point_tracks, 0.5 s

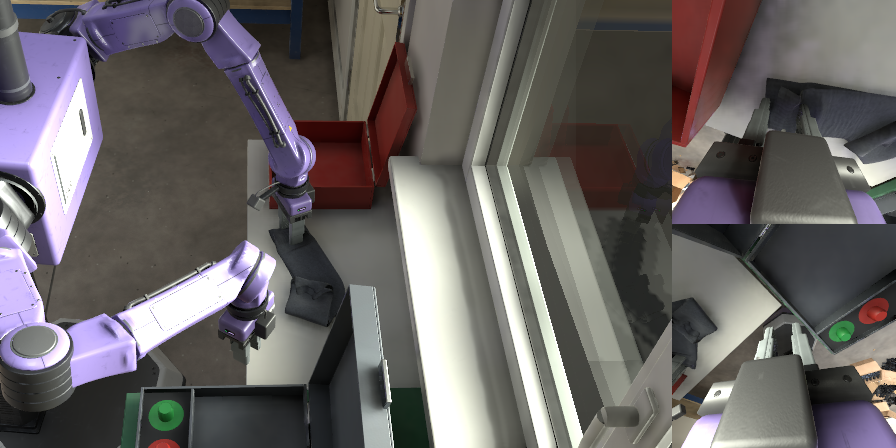R -151 211 1458, -7 67 74, -48 63 -61, 24. L -96 14 1824, -5 70 71, 45 65 -61, 40. Base. Camera 1384, 7 -67 -74
0: (245.6, 305.4, 1.369)
1: (253.2, 338.4, 1.472)
2: (238.9, 357.2, 1.445)
10: (290.6, 188.4, 1.739)
11: (295.9, 239.0, 1.806)
12: (284.1, 220.4, 1.843)
base: (0.000, 0.000, 0.000)

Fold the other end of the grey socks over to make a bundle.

0: (246.4, 305.8, 1.370)
1: (253.8, 338.8, 1.472)
2: (239.6, 357.5, 1.445)
10: (293.4, 192.3, 1.733)
11: (294.5, 236.8, 1.812)
12: (290.5, 230.5, 1.824)
